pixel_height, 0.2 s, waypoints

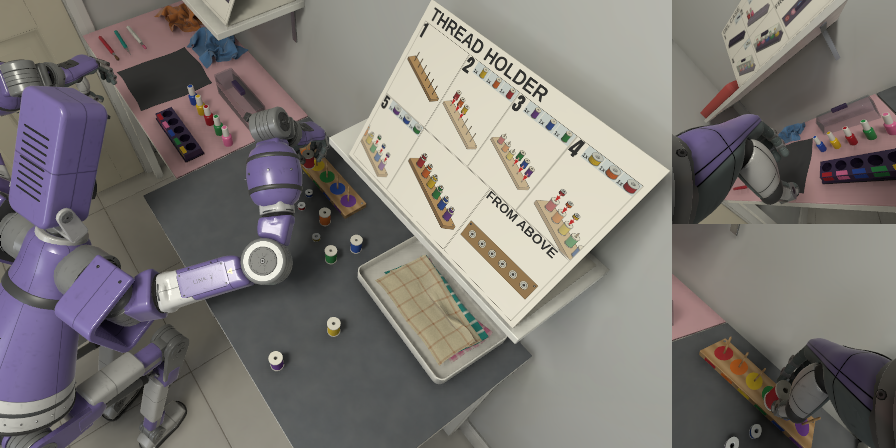R -70 955 860, 3 100 2, 71 -3 70, 22, tips 15 27 124, 22 65 126, 4 64 125, -13 58 122. L -597 879 1022, 16 94 30, -44 34 -83, 40, tips 15 -19 124, 21 -74 126, 4 -74 125, -13 -74 122. Base. Camera 1081, 0 83 56, 100 0 0

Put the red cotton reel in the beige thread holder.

R304143126501497500485t502512497i499490497m500497499r500501500 L104087202500500500499t500500500i500501500m500501500r500500500 B500500500
